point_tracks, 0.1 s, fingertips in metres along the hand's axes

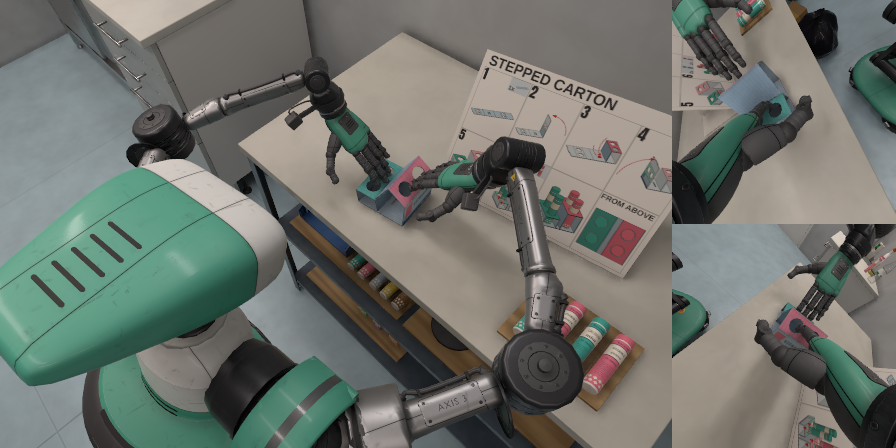R 236 -23 949, 19 62 76, -72 -44 54, 61, tips 90 72 72, 27 143 96, 4 152 104, -18 145 98, -38 123 85. L 15 -141 1093, -13 41 90, -82 -56 14, 62, tips 90 -72 73, 26 -143 96, 4 -154 102, -17 -145 98, -39 -125 83. Base. Camera 878, -10 -56 -82
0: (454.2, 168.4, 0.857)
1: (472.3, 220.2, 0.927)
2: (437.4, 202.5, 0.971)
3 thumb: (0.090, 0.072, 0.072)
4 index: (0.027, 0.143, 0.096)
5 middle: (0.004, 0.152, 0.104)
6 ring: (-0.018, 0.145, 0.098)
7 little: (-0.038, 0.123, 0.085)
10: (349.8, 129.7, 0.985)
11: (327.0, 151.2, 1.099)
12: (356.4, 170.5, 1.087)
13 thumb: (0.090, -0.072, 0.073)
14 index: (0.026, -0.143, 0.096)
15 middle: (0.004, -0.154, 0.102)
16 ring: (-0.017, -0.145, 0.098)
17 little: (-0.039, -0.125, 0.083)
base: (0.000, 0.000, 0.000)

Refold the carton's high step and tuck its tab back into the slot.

0: (455.2, 167.0, 0.856)
1: (473.7, 219.1, 0.924)
2: (440.8, 203.2, 0.967)
3 thumb: (0.091, 0.072, 0.072)
4 index: (0.027, 0.144, 0.096)
5 middle: (0.004, 0.145, 0.111)
7 little: (-0.038, 0.123, 0.084)
10: (354.6, 131.9, 0.982)
11: (329.9, 152.2, 1.094)
12: (357.7, 171.6, 1.086)
15 middle: (0.004, -0.147, 0.108)
16 ring: (-0.018, -0.145, 0.097)
